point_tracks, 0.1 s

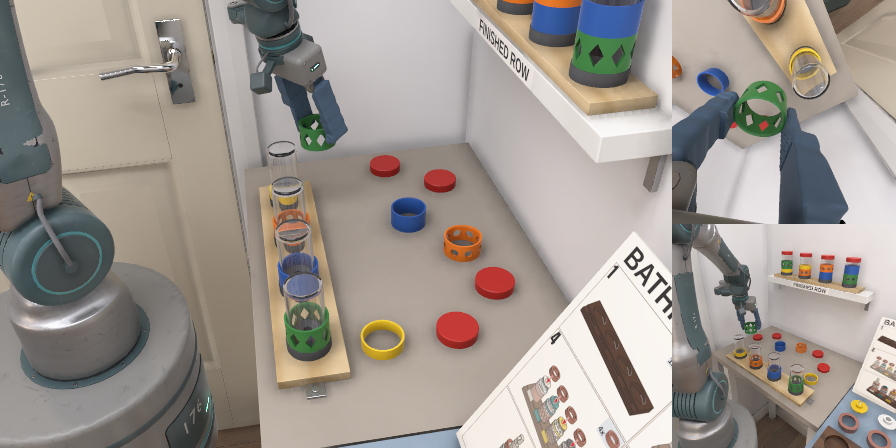R -45 -160 1038, 22 65 73, -72 -40 57, 55. Camera 639, -5 -80 -59
0: (285.8, 57.6, 0.951)
1: (323.3, 128.6, 1.017)
2: (290.3, 113.8, 1.060)

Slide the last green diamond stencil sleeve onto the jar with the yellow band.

0: (257.6, 51.0, 0.951)
1: (295.1, 122.1, 1.019)
2: (266.0, 108.0, 1.059)
